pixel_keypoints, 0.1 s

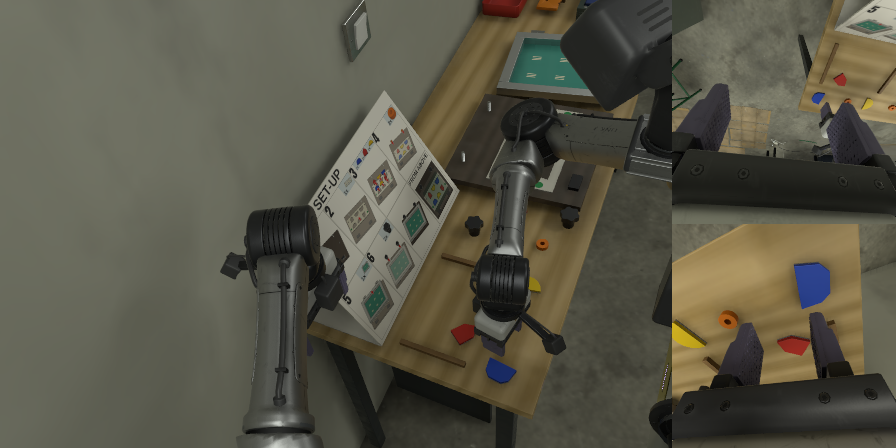R 290 192 1044, 20 62 76, -61 68 -40, 47. L -26 125 832, 20 63 75, 46 -74 49, 94. Base. Camera 1041, -20 -63 -75

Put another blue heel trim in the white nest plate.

R663640494671670495653715493 L459558500499584500460683501 B500500500
